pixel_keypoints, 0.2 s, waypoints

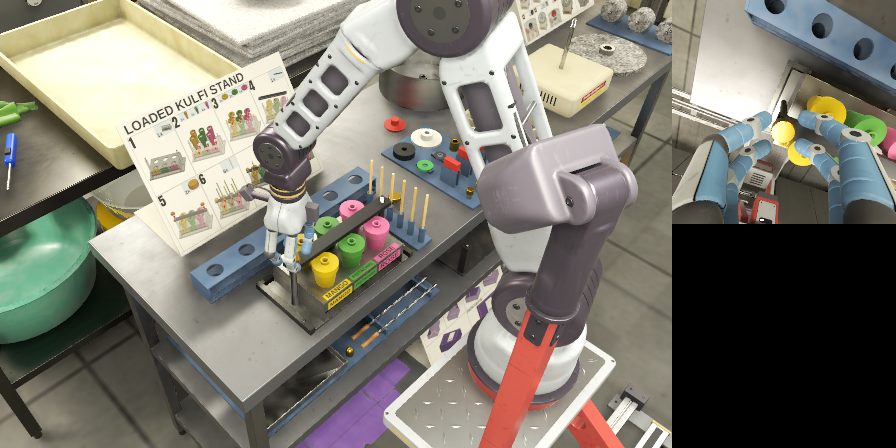R -81 54 1144, -1 71 70, 35 -66 67, 28, tips 19 -20 147, 18 24 146, -18 20 147, -18 -24 146. Camera 992, 0 -71 -70

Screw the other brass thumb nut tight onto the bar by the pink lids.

R451458487450543489459519486t500500500i500497500m500500500r500503500
